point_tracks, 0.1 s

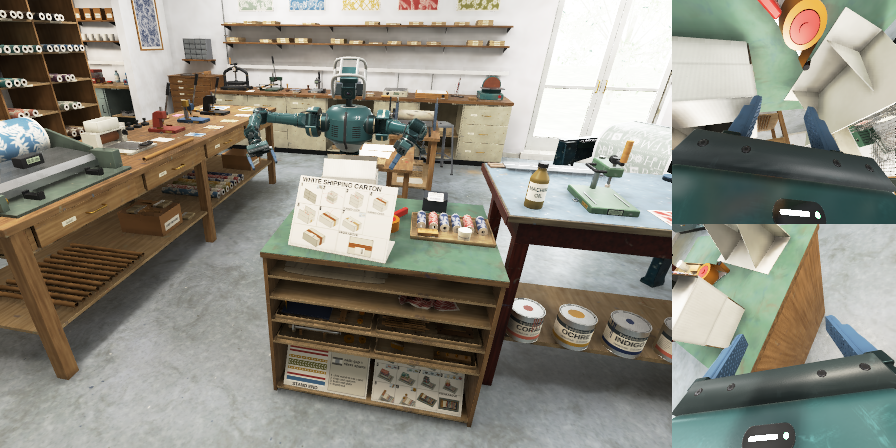R -367 -308 1944, 41 86 -32, -91 34 -25, 110. L 256 -263 1731, -53 84 15, -13 9 -99, 60. Base. Camera 786, 1 -90 -44
0: (255.7, 144.6, 1.981)
1: (275.6, 159.3, 1.960)
2: (251.5, 166.8, 1.927)
10: (405.4, 142.8, 1.713)
11: (391.0, 165.1, 1.691)
12: (390.8, 166.1, 1.771)
base: (0.000, 0.000, 0.000)

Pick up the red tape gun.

0: (250.9, 146.4, 1.993)
1: (266.6, 163.2, 1.954)
2: (241.3, 167.1, 1.934)
10: (407.2, 149.6, 1.727)
11: (394.7, 171.8, 1.696)
12: (390.0, 171.3, 1.774)
